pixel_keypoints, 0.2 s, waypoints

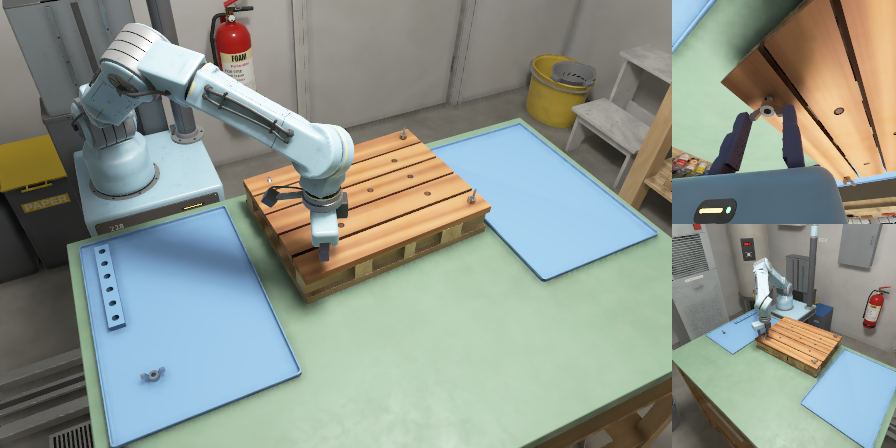R -24 24 994, -1 72 69, -8 -69 72, 38. Base. Camera 821, 0 -72 -69

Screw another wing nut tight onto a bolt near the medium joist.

R485445502486527515486514489 B500500500
